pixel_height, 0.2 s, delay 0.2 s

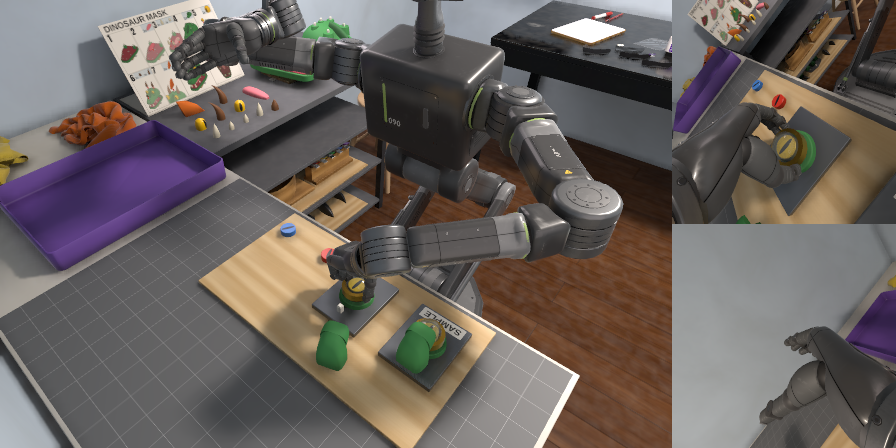R -221 299 760, -4 10 -99, -100 1 4, 96, tips 15 -12 123, 21 106 124, 4 106 125, -13 107 122, -28 104 102. L 28 679 577, -1 100 0, 46 1 -89, 53, tips 16 -15 124, 25 -82 125, 7 -83 125, -10 -42 56, -22 -42 51. Base. Camera 733, -1 67 75, 100 2 0

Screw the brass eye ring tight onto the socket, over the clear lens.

R209058435500500500500 L357285057500512500485t497482497i499512499m500513498r500499500l500500500 B500500500
